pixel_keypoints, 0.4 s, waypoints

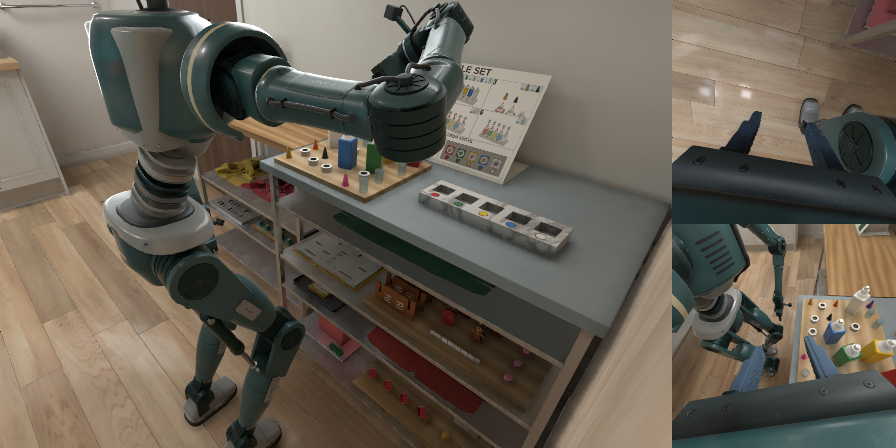R 54 -270 782, -66 30 69, 48 -54 70, 55. L -462 142 1363, -2 86 52, 71 38 -60, 61. Base. Camera 1309, 1 -85 -53

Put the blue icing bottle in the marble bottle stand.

R535257714499322675511318676 L366515500 B500500500
